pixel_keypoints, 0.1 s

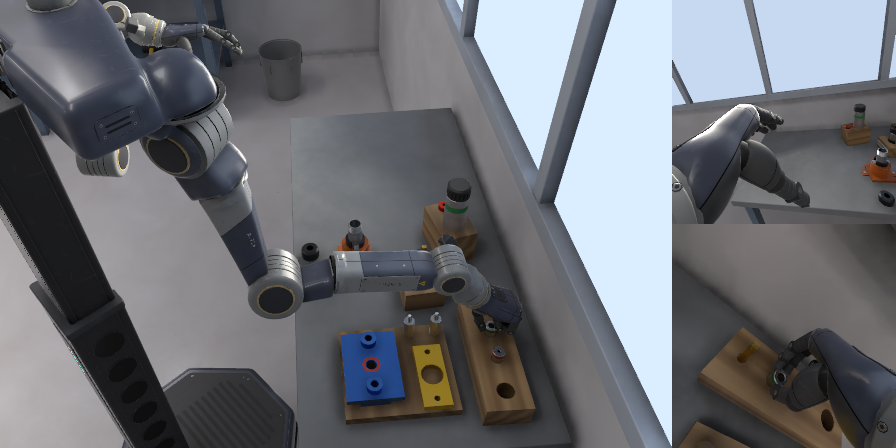R 314 202 1201, 4 71 71, 99 -12 7, 19, tips 15 28 125, 23 61 125, 6 62 125, -10 40 65, -21 39 59. L -271 -362 1369, 60 74 31, -78 62 2, 96, tips 15 12 123, 21 -106 124, 4 -106 125, -13 -107 122, -28 -104 102. Base. Camera 1085, -3 -71 -71

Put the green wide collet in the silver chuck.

R663592500649649500659648499t501512497i499494498m500494497r500500498l501500497 L346198500362287500401240500 B500500500
